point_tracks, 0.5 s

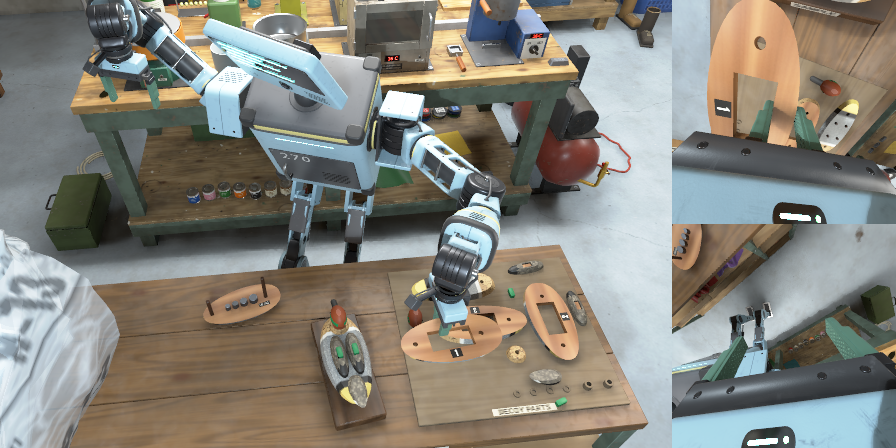R -507 -313 1347, 2 67 74, -96 -19 19, 110. L 232 220 1185, 2 68 74, -18 -72 67, 30. Base. Camera 1221, -1 -67 -74
0: (118.5, 55.3, 1.258)
1: (156.7, 102.2, 1.335)
2: (110.7, 94.8, 1.360)
10: (447.4, 290.8, 1.097)
11: (436.6, 313.0, 1.202)
12: (443.7, 332.0, 1.168)
base: (0.000, 0.000, 0.000)

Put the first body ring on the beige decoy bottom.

0: (118.4, 55.3, 1.258)
1: (156.7, 102.2, 1.335)
2: (110.7, 94.7, 1.360)
10: (388.0, 271.2, 1.124)
11: (382.4, 296.2, 1.226)
12: (387.5, 310.5, 1.200)
